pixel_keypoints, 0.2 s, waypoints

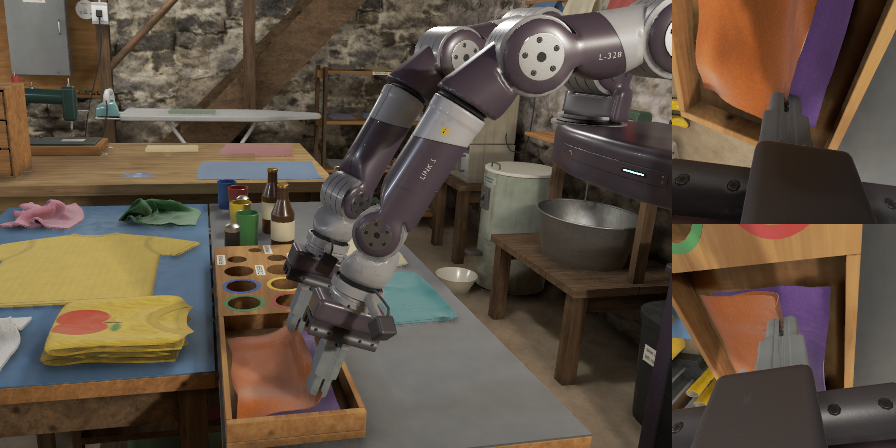R -65 160 1011, -36 91 19, 91 30 29, 2. L -24 213 831, -36 91 20, 91 30 28, 2. Base. Camera 486, 3 -96 -28

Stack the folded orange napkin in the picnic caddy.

R491553504457648503472654505 L521625503494744504483741505 B500500500
